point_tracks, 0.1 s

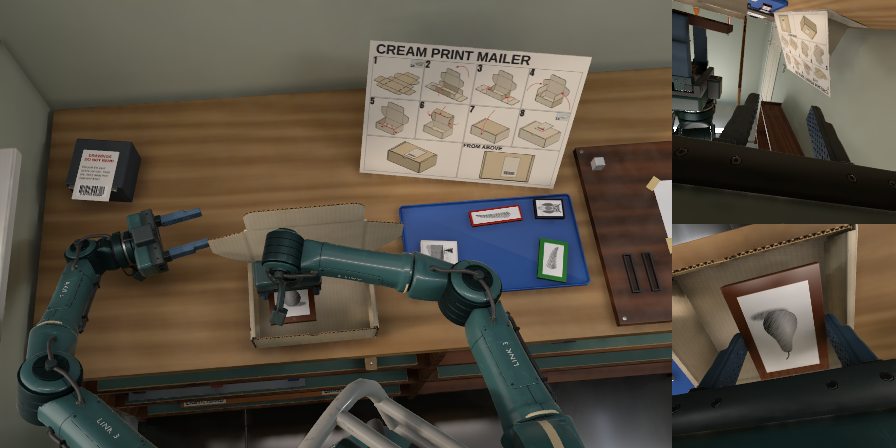R -85 125 1238, -1 38 92, -99 9 -5, 84. L -256 8 1235, 95 -28 16, -32 -87 37, 54. Base. Camera 1298, 0 -39 -92
0: (285.7, 269.2, 1.128)
1: (317.4, 287.1, 1.241)
2: (261.8, 292.4, 1.236)
10: (133.1, 245.7, 1.215)
11: (192.7, 210.4, 1.248)
12: (202.2, 245.1, 1.221)
base: (0.000, 0.000, 0.000)

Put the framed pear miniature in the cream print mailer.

0: (286.1, 270.5, 1.137)
1: (315.2, 288.4, 1.250)
2: (264.6, 293.2, 1.246)
10: (133.1, 245.7, 1.215)
11: (192.7, 210.5, 1.248)
12: (202.2, 245.1, 1.221)
